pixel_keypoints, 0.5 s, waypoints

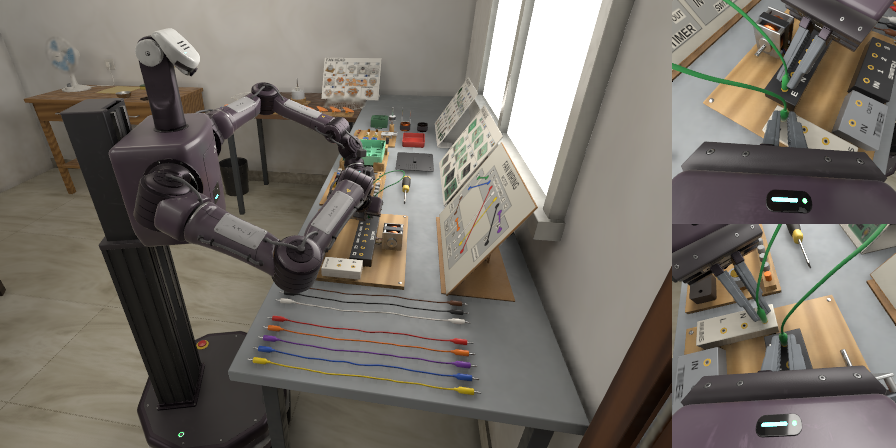R 104 -32 1234, 27 25 93, 94 16 -31, 10. L 90 -66 1296, 19 95 -24, -97 15 -20, 10. Base. Camera 657, -1 -86 -50

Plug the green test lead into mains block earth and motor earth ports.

R525469503529486501535487504 L518422501523472503529470502 B500500500
